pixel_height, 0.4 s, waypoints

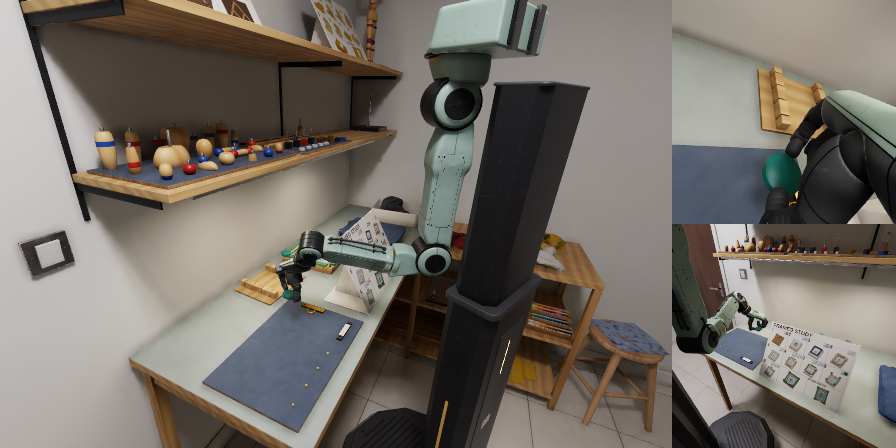R -139 618 879, 0 100 -2, -51 2 86, 24, tips 22 26 129, 23 84 130, 8 54 76, -13 52 67. Base. Camera 741, 1 38 93, 100 -3 0

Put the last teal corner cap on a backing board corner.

R296275129502566499485t501511496i501489496m500500500r500500500 B500500500
